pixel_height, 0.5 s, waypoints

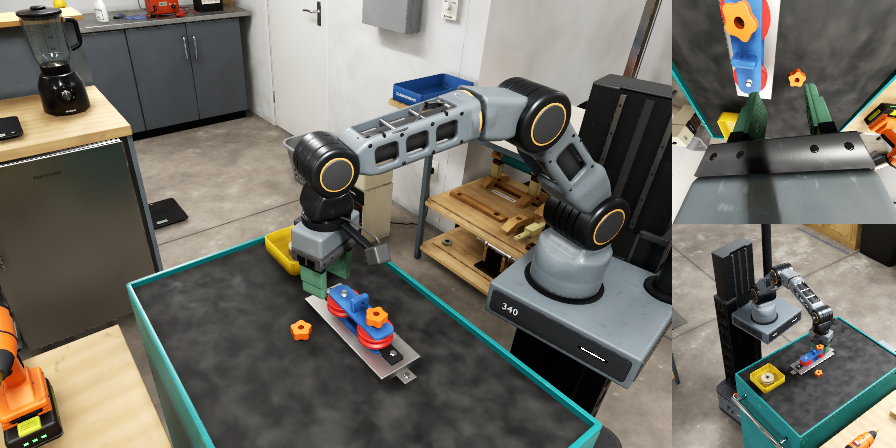R -13 464 581, 0 100 0, -58 0 -81, 48. Base. Camera 598, 0 54 84, 100 0 0

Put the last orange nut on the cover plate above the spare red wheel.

R302296089501381500500 B500500500
